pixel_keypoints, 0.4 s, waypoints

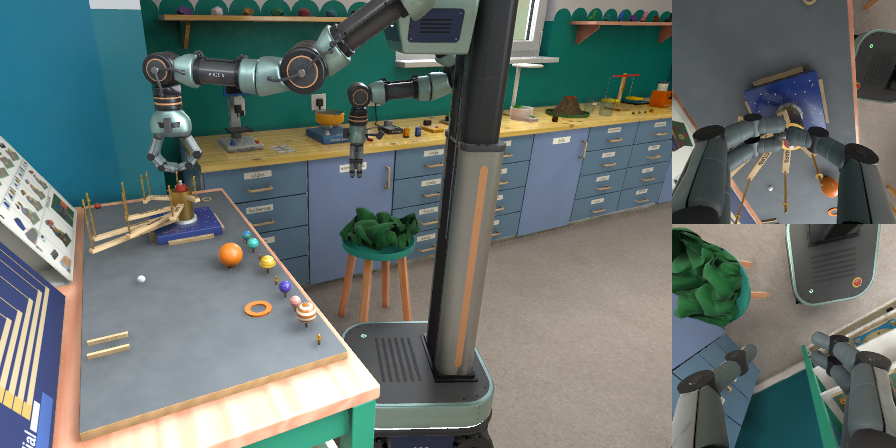R 67 -178 1525, -1 91 42, -10 42 -90, 60, tips 0 -39 146, 12 38 146, -12 38 146. L -380 -125 1123, -1 92 39, 99 -3 11, 1, tips 0 10 128, 12 -6 128, -12 -9 129. Base. Camera 477, 1 -92 -39

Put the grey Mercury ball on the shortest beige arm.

R521362499520410502519424497t500500500i500501500m500501500 L335349502344423506339425498t500491495i500507497m500508496 B500500500
